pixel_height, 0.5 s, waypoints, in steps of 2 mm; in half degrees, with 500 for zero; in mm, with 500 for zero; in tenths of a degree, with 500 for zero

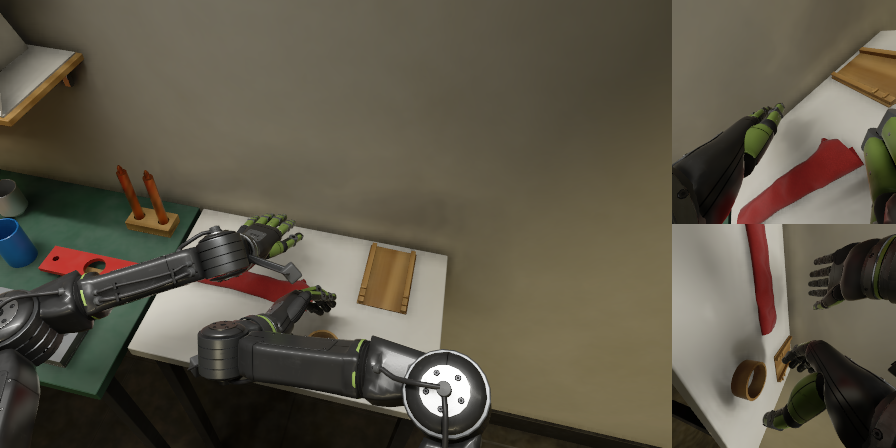R -2 743 387, 71 71 0, -1 0 100, 78, tips 15 0 125, 21 93 126, 4 93 125, -13 94 121, -28 95 107. L -103 757 533, 0 100 9, -30 9 -95, 30, tips 56 -104 74, 27 -143 97, 4 -154 101, -17 -145 97, -40 -123 85. Base. Camera 1666, 3 76 65, 100 -3 0

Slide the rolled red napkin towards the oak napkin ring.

R319332462500500500501t500500500i500500500m500500500l500500500 L275268459490506500501t501501501i500500500l500500500 B500500500
